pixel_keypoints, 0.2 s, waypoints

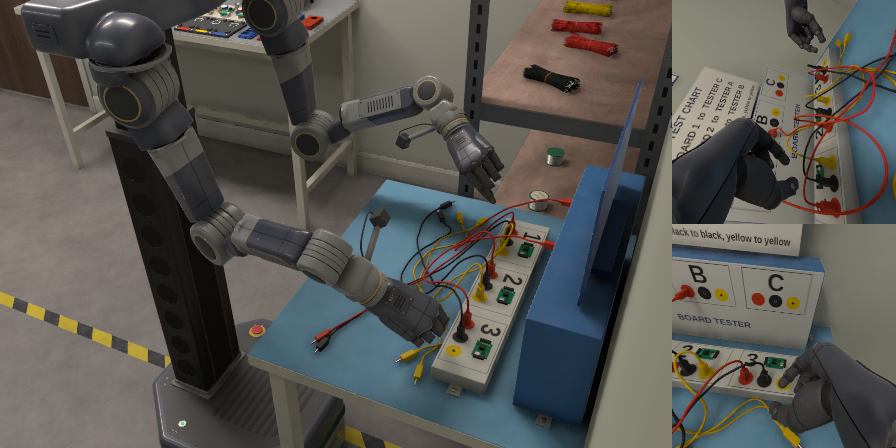R 157 163 1141, 37 43 82, 79 32 -52, 9, tips 15 30 125, 16 64 126, 7 43 74, -10 40 66, -22 39 60. L 301 -57 1338, 59 77 24, 6 -34 94, 8, tips 15 -30 124, 15 -63 125, 6 -44 74, -10 -40 66, -21 -39 59. Base. Camera 896, -5 -80 -59

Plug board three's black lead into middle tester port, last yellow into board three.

R572600508581640505596650505t500500499i500500500m500500500r500500499l500500500 L608383520636448528639454533t500499500i500500500m500501500r500500500l500500500 B500500500
